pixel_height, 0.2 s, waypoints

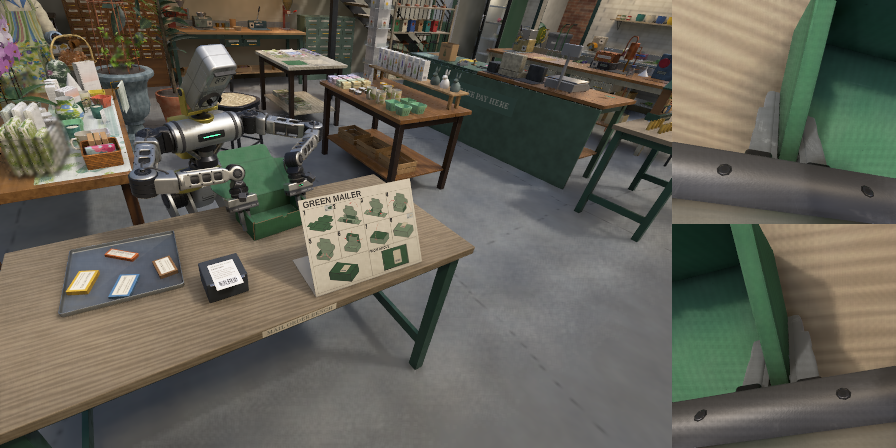R -282 783 1093, 20 94 -27, -81 0 -59, 9. L -83 782 1236, 22 93 -29, -80 0 -60, 10. Base. Camera 806, 4 56 83, 100 -7 0

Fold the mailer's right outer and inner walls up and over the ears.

R247231002496500498499 L302214000499501499499 B500500500
